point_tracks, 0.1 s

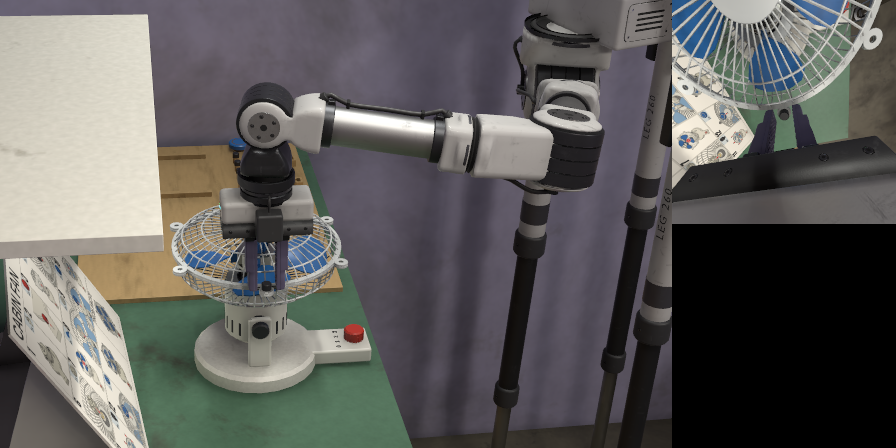R -89 70 1423, -3 88 47, 99 -5 15, 24. Base. Camera 930, 4 -89 -46
0: (265.3, 193.5, 1.367)
1: (248.2, 278.9, 1.420)
2: (282.4, 276.9, 1.426)
base: (0.000, 0.000, 0.000)

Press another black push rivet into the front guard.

0: (265.3, 192.0, 1.366)
1: (248.2, 277.5, 1.419)
2: (282.4, 275.6, 1.426)
